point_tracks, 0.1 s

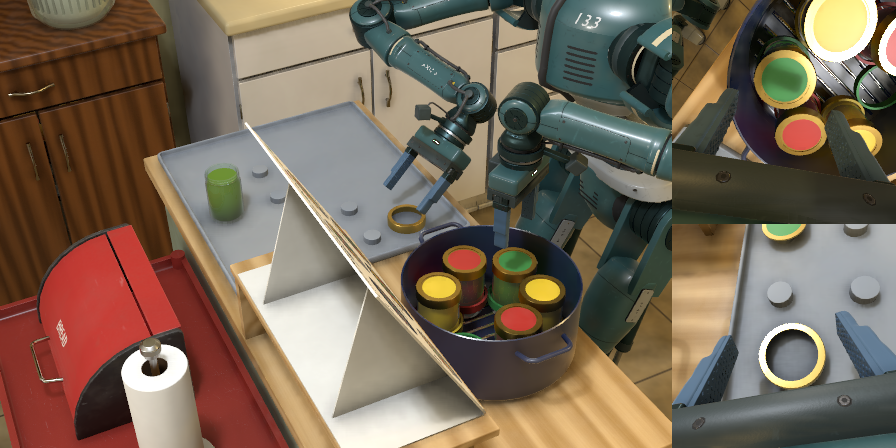R 130 -54 1851, -60 80 5, -58 -48 66, 87. L 278 2 1575, 4 80 60, -59 50 -64, 78. Base. Camera 1141, -5 -80 -60
0: (446.0, 140.8, 1.845)
1: (424.8, 207.1, 1.816)
2: (388.1, 180.2, 1.887)
10: (519.3, 159.2, 1.503)
11: (498.9, 240.3, 1.544)
12: (528.8, 208.6, 1.606)
base: (0.000, 0.000, 0.000)

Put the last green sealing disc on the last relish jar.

0: (445.8, 141.0, 1.845)
1: (423.2, 206.5, 1.818)
2: (389.0, 181.4, 1.884)
